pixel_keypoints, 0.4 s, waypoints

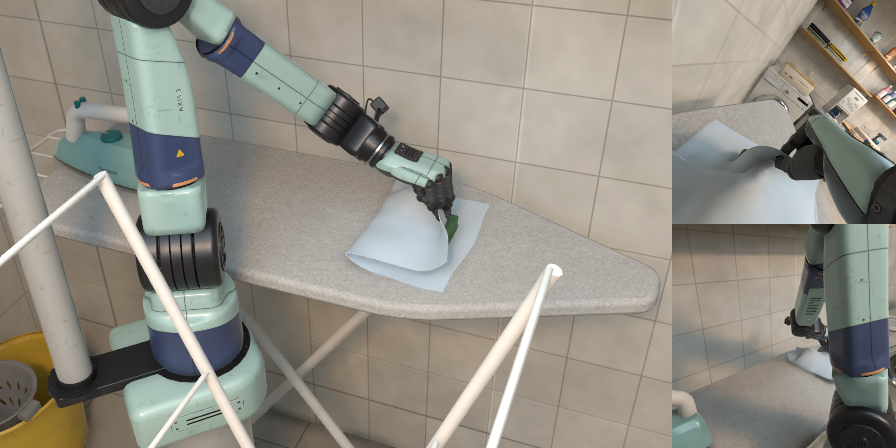R 174 -20 1341, 36 83 42, 85 -11 -52, 0, tips 14 42 125, 17 52 126, 7 45 63, -10 43 56, -22 42 51. Camera 1699, -3 -82 -58

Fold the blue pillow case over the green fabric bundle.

R589390498604486500618484498t504532484i506468483m500500500r500500500l501499500
